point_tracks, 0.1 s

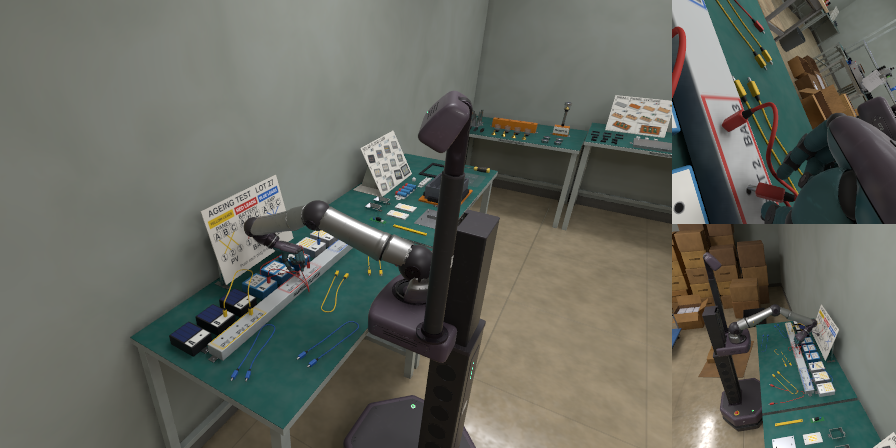R -152 178 1709, 24 95 20, 97 -24 0, 12, tips 15 28 125, 15 66 125, 6 44 74, -10 40 66, -21 39 59. Base. Camera 1040, 0 -88 -47
0: (288.1, 239.5, 1.685)
1: (292.1, 269.4, 1.709)
2: (300.1, 267.4, 1.709)
3: (0.015, 0.028, 0.125)
4: (0.015, 0.066, 0.125)
5: (0.006, 0.044, 0.074)
6: (-0.010, 0.040, 0.066)
7: (-0.021, 0.039, 0.059)
base: (0.000, 0.000, 0.000)

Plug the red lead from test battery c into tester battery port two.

0: (288.3, 240.4, 1.685)
1: (292.3, 270.3, 1.709)
2: (300.2, 268.3, 1.709)
3: (0.015, 0.027, 0.125)
